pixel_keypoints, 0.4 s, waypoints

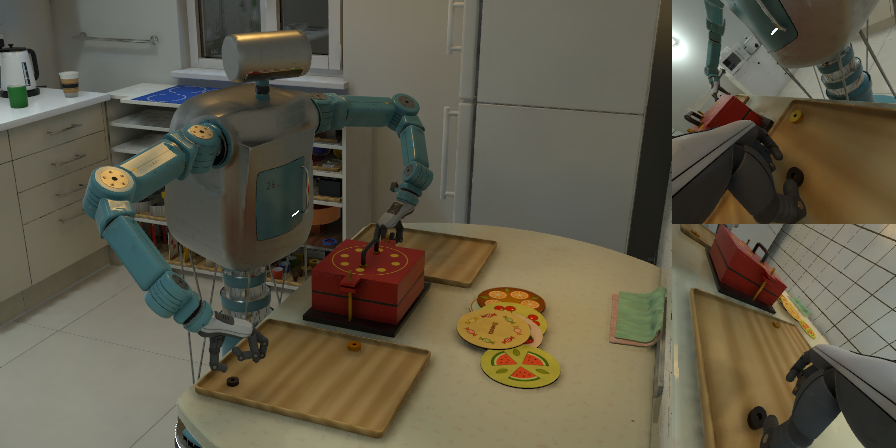R -190 286 1547, 14 92 37, 97 -20 14, 34, tips 16 12 114, 16 78 110, 6 44 74. L 148 71 2173, 1 94 35, 69 -26 68, 20, tips 17 -23 106, 17 -72 108, 6 -43 74. Base. Camera 1614, -1 -94 -35

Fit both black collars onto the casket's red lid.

R391636502384718500405714500t501510492i501493498m500501500 L552476500557532501546540499t500500500i500500500m500500500 B500500500
